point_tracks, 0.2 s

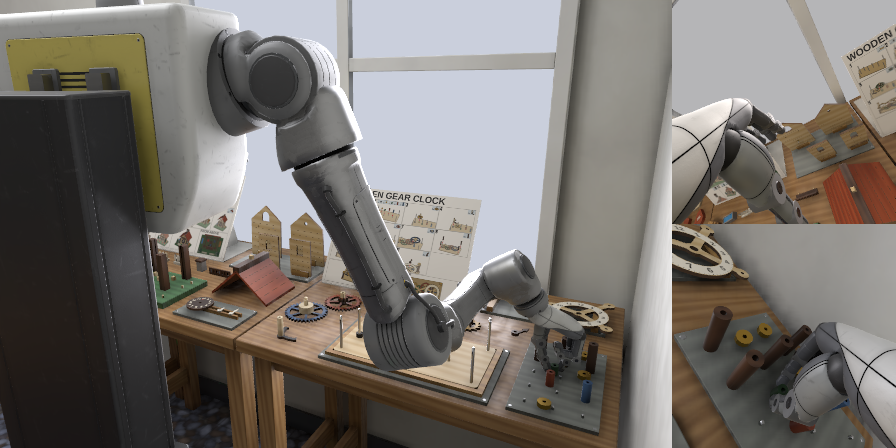R 444 286 1053, 2 96 29, 100 0 -7, 3, tips 16 36 134, 18 62 135, 7 47 77, -11 44 69. L -280 -168 1397, 2 96 29, -33 28 -90, 104, tips 9 10 133, 25 -112 135, 7 -113 135, -11 -113 131. Base. Camera 607, -2 -96 -29
0: (560.4, 310.1, 1.018)
1: (548.2, 363.8, 1.054)
2: (559.8, 364.0, 1.052)
3: (0.016, 0.036, 0.134)
4: (0.018, 0.062, 0.135)
5: (0.007, 0.047, 0.077)
6: (-0.011, 0.044, 0.069)
10: (227.3, 115.0, 1.362)
11: (218.5, 164.4, 1.341)
12: (242.0, 156.7, 1.452)
13: (0.009, 0.010, 0.133)
14: (0.025, -0.112, 0.135)
15: (0.007, -0.113, 0.135)
16: (-0.011, -0.113, 0.131)
base: (0.000, 0.000, 0.000)

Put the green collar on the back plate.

0: (560.8, 304.6, 1.015)
1: (549.4, 358.6, 1.050)
2: (559.6, 358.8, 1.049)
3: (0.017, 0.047, 0.131)
4: (0.019, 0.053, 0.132)
5: (0.007, 0.047, 0.075)
6: (-0.011, 0.044, 0.066)
10: (227.2, 115.0, 1.362)
11: (218.5, 164.4, 1.341)
12: (242.0, 156.7, 1.452)
